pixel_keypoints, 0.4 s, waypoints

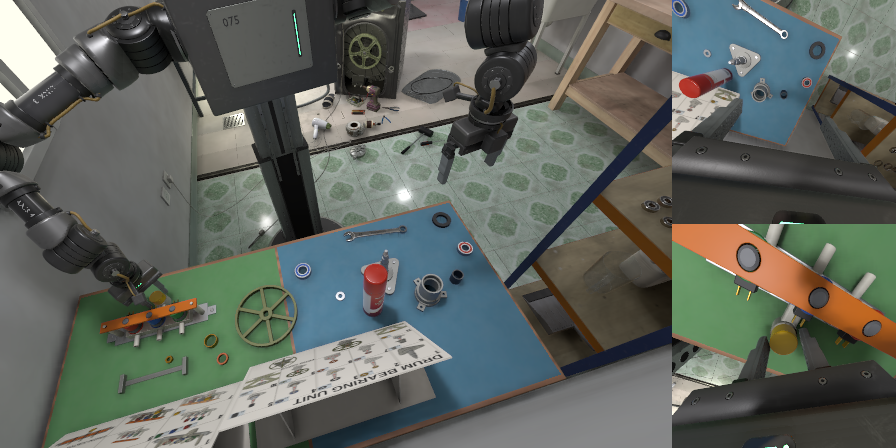R -523 211 879, 6 59 81, -57 69 -45, 42. L 277 -118 643, 6 59 81, 92 -35 18, 110. Base. Camera 852, -6 -59 -81

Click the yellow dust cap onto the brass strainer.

R287564463325579470303609465 L648343500 B500500500
